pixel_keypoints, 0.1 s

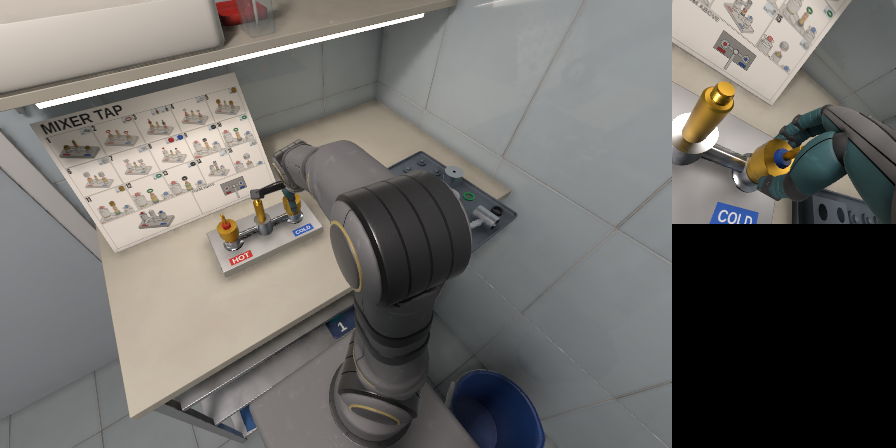R -104 -55 712, -1 65 76, -22 -74 63, 36, tips 12 15 104, 21 63 106, 5 63 105. Base. Head -34 50. Camera 591, 0 -64 -76

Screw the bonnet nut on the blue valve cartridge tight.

R449402501453472508458454495t503516497i498492499m500491498 B500500500 E499500
